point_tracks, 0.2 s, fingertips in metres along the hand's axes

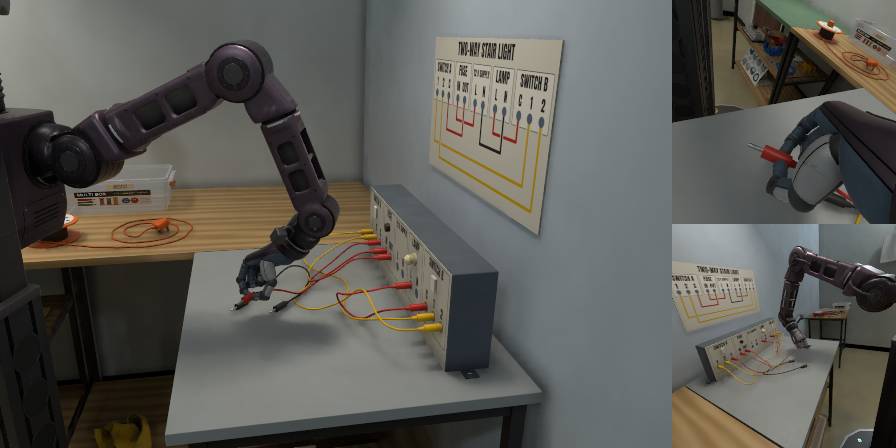R -151 136 994, -23 97 2, -76 -19 62, 2, tips 15 28 90, 15 47 91, 6 37 52, -8 35 47, -18 35 43. Base. Camera 1309, 0 -95 -32
0: (265.5, 233.6, 0.992)
1: (254.2, 301.0, 0.987)
2: (246.0, 297.5, 1.001)
3 thumb: (0.015, 0.028, 0.090)
4 index: (0.015, 0.047, 0.091)
5 middle: (0.006, 0.037, 0.052)
6 ring: (-0.008, 0.035, 0.047)
7 little: (-0.018, 0.035, 0.043)
base: (0.000, 0.000, 0.000)

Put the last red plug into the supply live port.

0: (270.3, 221.8, 1.002)
1: (264.6, 289.2, 0.994)
2: (255.6, 287.2, 1.004)
3 thumb: (0.017, 0.044, 0.081)
4 index: (0.019, 0.032, 0.082)
